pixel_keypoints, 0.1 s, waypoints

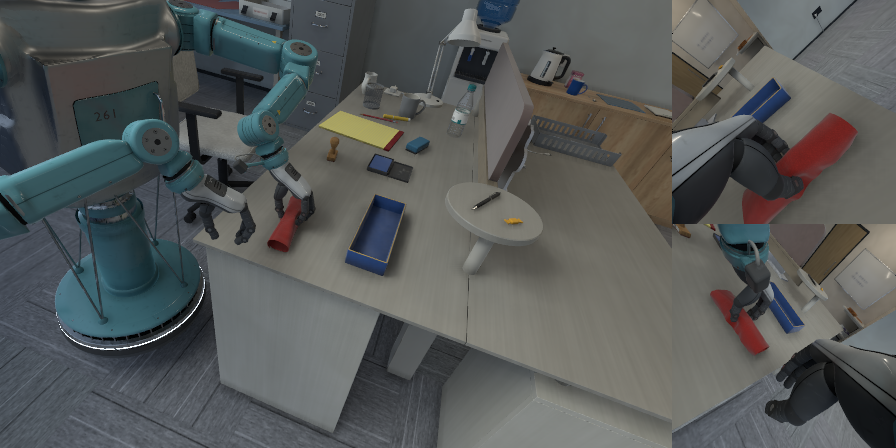R -216 20 680, -16 76 62, 98 7 17, 30, tips 15 24 125, 21 70 126, 4 70 125. L -112 -19 849, -20 75 63, -95 -30 5, 29, tips 15 -24 125, 22 -68 126, 4 -68 126. Base. Camera 561, 16 -77 -62

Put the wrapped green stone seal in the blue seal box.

R388438500376512500406515501t500500500i500501500m500501500 L455426503447487502459490501t503470490i499520493m501511496 B500500500
